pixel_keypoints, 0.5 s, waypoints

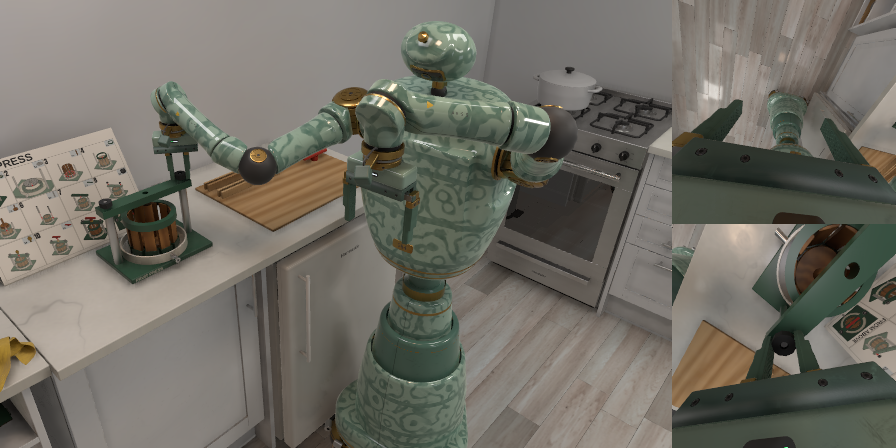R -421 -134 1538, -2 85 53, -98 9 -18, 29. L 73 0 991, -2 85 52, -79 -33 51, 110. Base. Camera 894, 2 -85 -52

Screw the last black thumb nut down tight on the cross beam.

R339363500356423503332427497 L545405500 B500500500
